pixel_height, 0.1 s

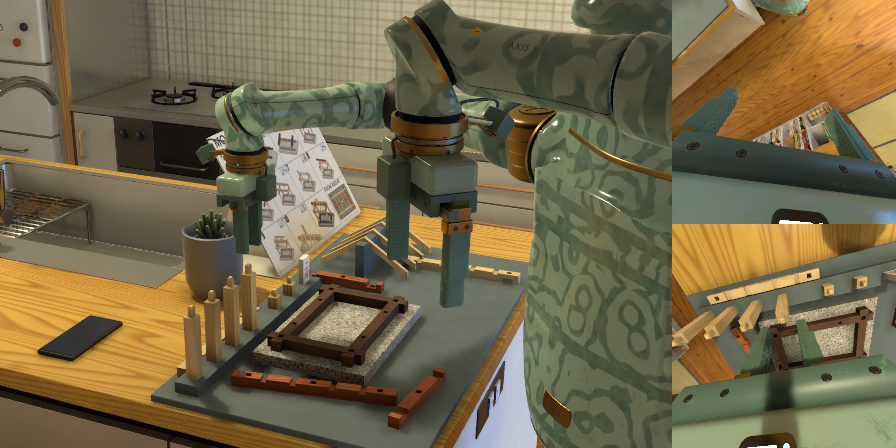R -135 549 1408, 0 100 -1, 39 1 92, 31. L 87 353 837, 0 100 0, 35 0 -94, 110. Base. Camera 732, 0 34 94, 100 -1 0

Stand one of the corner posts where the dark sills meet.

R246247173500500501500 L423268379 B500500500
